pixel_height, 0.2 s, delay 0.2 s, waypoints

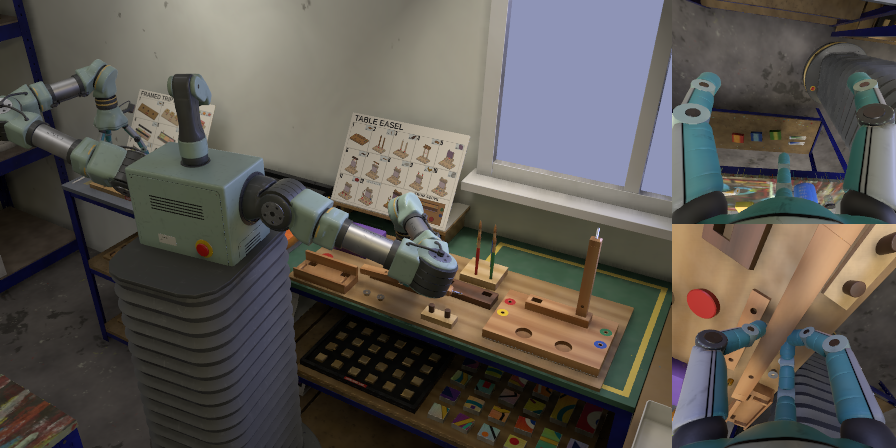R 173 1053 1490, 8 99 8, -53 11 -84, 16, tips 0 -30 146, 9 6 143, -2 6 145. L -668 780 1786, 0 100 0, 100 0 6, 142, tips 0 82 147, 71 -41 147, -71 -41 147. Base. Camera 1131, -1 50 86, 100 3 0

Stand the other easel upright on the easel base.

R424270118492461482485t500517494i487491491m515486487 L117154350500500500500 B500500500
